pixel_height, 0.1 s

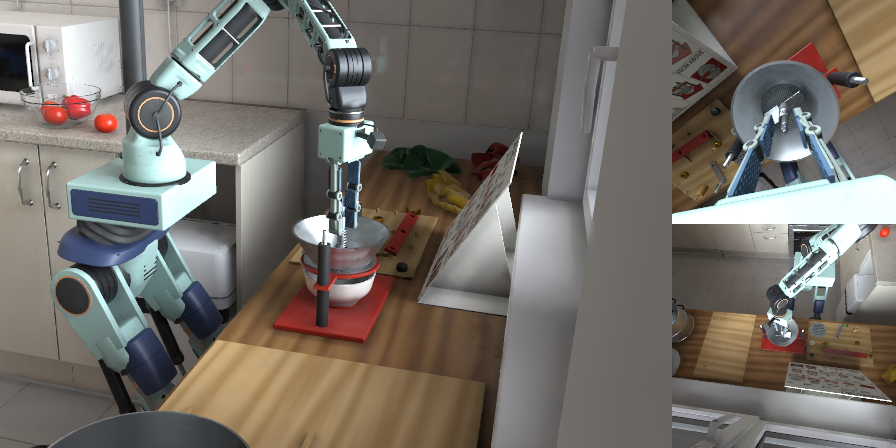R 30 487 1356, 1 100 -1, -57 0 -82, 36. Base. Camera 663, 1 34 94, 100 -3 0

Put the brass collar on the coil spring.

R343198216500500500500 B500500500
